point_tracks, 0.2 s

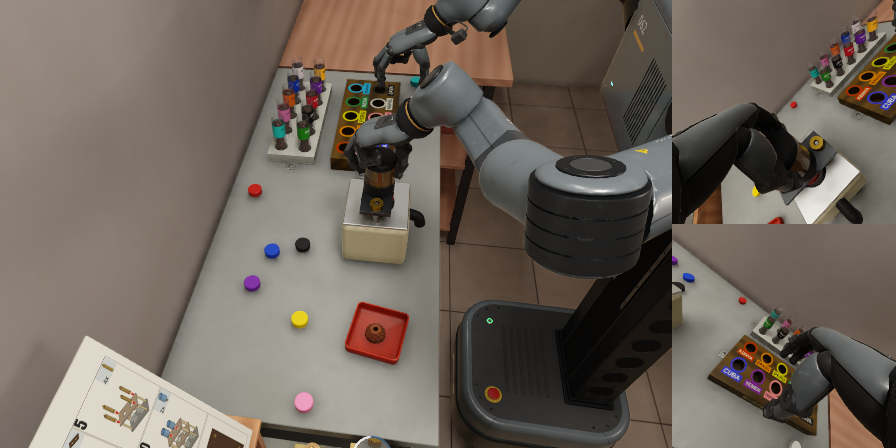R 148 -322 1116, 1 65 76, -99 -12 11, 73, tips 17 2 123, 28 91 125, 6 91 125, -13 40 67. L 78 -106 911, 2 65 76, 93 26 -26, 51, tips 16 -9 124, 26 -76 124, 6 -77 125, -14 -42 56. Base. Camera 1642, -2 -65 -76
0: (406.2, 28.9, 1.024)
1: (421.6, 81.2, 1.111)
2: (380.3, 77.6, 1.121)
3: (0.017, 0.002, 0.123)
4: (0.028, 0.091, 0.125)
5: (0.006, 0.091, 0.125)
6: (-0.013, 0.040, 0.067)
10: (380.2, 111.7, 0.820)
11: (395.9, 170.0, 0.902)
12: (359.1, 160.9, 0.920)
13: (0.016, -0.009, 0.124)
14: (0.026, -0.076, 0.124)
15: (0.006, -0.077, 0.125)
16: (-0.014, -0.042, 0.056)
base: (0.000, 0.000, 0.000)

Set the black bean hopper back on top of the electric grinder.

0: (406.4, 28.9, 1.024)
1: (421.8, 81.2, 1.111)
2: (380.3, 77.6, 1.121)
3: (0.017, 0.002, 0.124)
5: (0.006, 0.092, 0.125)
10: (380.4, 114.9, 0.825)
11: (392.3, 171.7, 0.908)
12: (363.1, 164.5, 0.923)
13: (0.019, -0.030, 0.122)
14: (0.025, -0.067, 0.123)
15: (0.006, -0.066, 0.122)
16: (-0.013, -0.042, 0.056)
